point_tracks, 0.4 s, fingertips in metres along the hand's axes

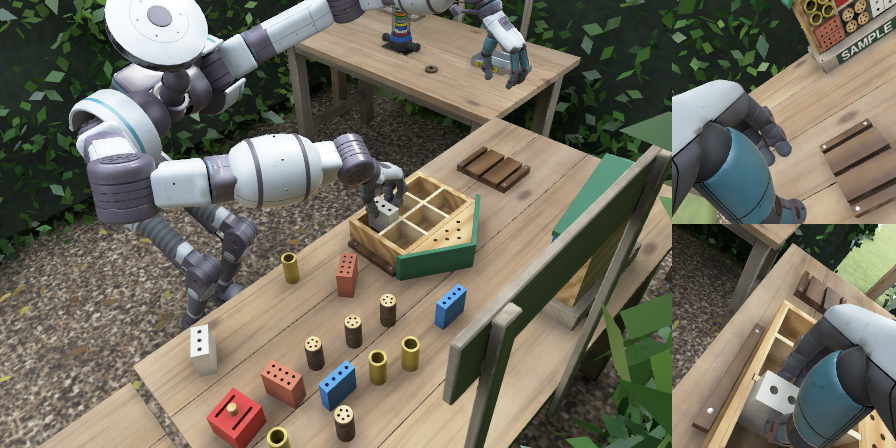R 117 -44 1281, 7 72 69, 73 -51 46, 30, tips 22 32 153, 29 82 155, 6 83 154. L 459 -409 1421, 8 73 68, -68 -46 57, 51, tips 21 -23 153, 30 -94 155, 6 -93 154. Camera 940, -7 -73 -68
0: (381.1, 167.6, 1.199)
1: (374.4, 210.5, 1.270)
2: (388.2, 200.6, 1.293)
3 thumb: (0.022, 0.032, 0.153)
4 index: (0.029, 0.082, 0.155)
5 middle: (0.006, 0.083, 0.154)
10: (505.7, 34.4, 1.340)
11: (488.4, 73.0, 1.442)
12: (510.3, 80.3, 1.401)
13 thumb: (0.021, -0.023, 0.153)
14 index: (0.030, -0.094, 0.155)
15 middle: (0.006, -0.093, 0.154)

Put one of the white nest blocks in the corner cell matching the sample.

0: (381.3, 169.4, 1.202)
1: (376.8, 210.6, 1.277)
2: (386.5, 203.6, 1.293)
3 thumb: (0.022, 0.043, 0.150)
4 index: (0.029, 0.075, 0.153)
5 middle: (0.006, 0.079, 0.153)
10: (505.5, 34.3, 1.340)
11: (488.3, 72.9, 1.442)
12: (510.2, 80.3, 1.401)
13 thumb: (0.021, -0.022, 0.153)
15 middle: (0.006, -0.094, 0.154)
